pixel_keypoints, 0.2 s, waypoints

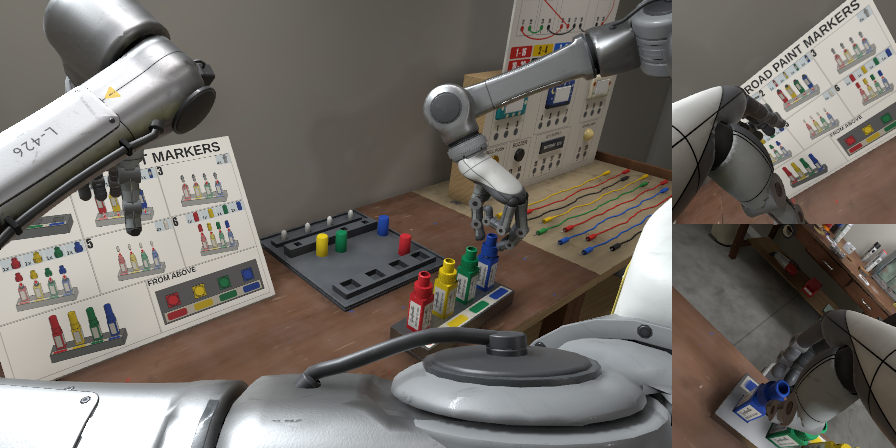R 271 22 871, -5 90 44, 77 31 -55, 25, tips 15 30 134, 26 71 135, 7 71 136, -11 44 70. L -258 -23 610, -3 90 44, 61 36 -70, 104, tips 9 10 133, 25 -112 135, 7 -113 135, -11 -113 131. Base. Camera 530, 3 -90 -44

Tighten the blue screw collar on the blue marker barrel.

R667420500640515490669520510t500500500i500500500m500500500r500500501 L271322500305497500273446500 B500500500
